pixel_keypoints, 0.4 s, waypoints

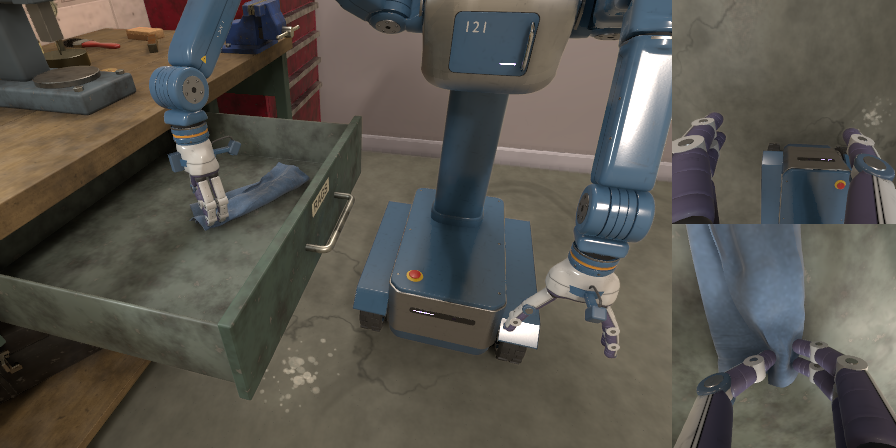R -242 -20 779, 7 86 50, 61 36 -71, 17, tips 0 -17 145, 12 17 147, -12 17 147. L 367 180 661, 1 83 55, -95 -16 25, 126, tips 0 75 145, 12 -74 147, -12 -74 147. Camera 1085, -3 -81 -59

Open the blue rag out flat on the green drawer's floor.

R358393513372479502377484513t500509498i500492498m500491498 L745580500674647500770677500
